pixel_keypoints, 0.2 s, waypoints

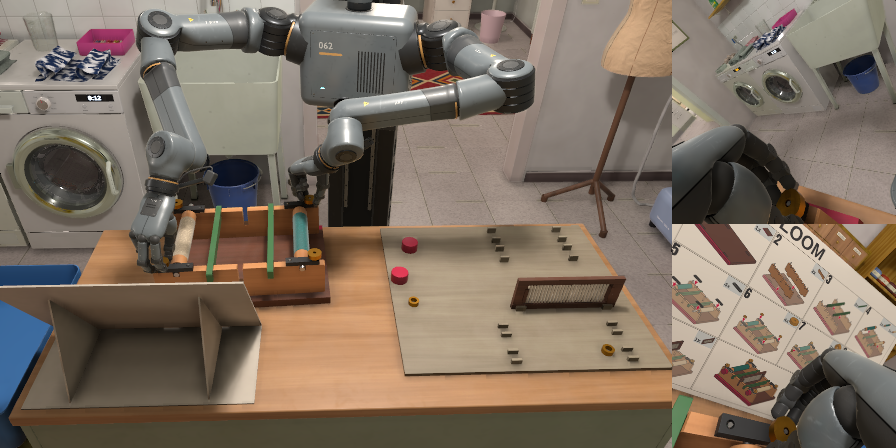R -348 75 1092, -2 83 56, -29 53 -80, 21, tips 14 26 124, 25 62 124, 6 67 125, -14 43 57. L -61 -66 1281, -5 79 62, 78 41 -46, 22, tips 16 -28 124, 25 -68 125, 6 -64 125, -14 -43 56. Base. Camera 839, 1 -80 -60

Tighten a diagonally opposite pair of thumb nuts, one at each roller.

R316477500332541502321562497t500498500i500502500m500503500r500500500 L474391500481462498466450501t500501500i500498500m500499500r500500500
